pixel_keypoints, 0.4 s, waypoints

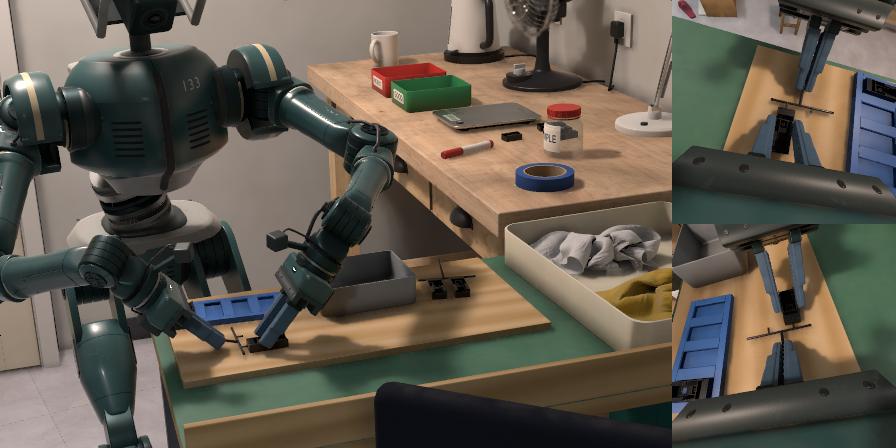R -181 172 1683, 71 57 41, 27 31 -91, 3. L -105 166 1683, -58 81 10, -27 -31 91, 24. Base. Camera 1539, -5 -94 -33

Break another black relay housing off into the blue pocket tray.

R317604500378665499381672501 L478569496430658492432667505 B500500500
